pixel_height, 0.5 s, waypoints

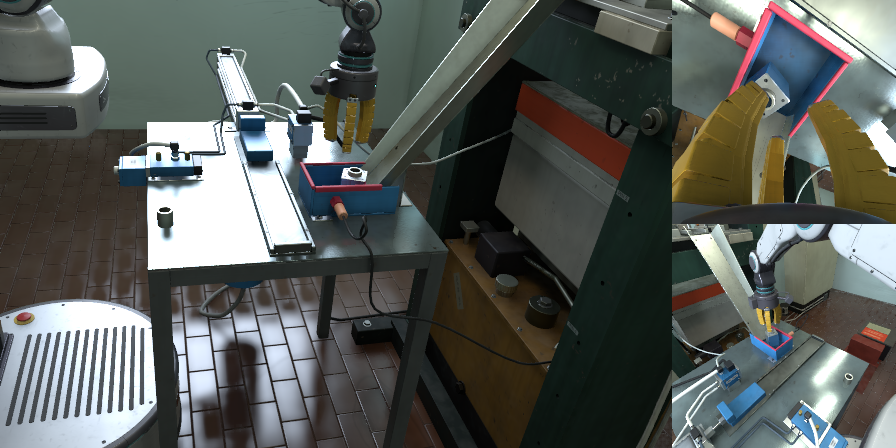R 63 434 1065, 1 100 0, -87 0 49, 45. Camera 564, 5 50 86, 99 -10 0

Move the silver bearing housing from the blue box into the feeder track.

R355167085500517501499
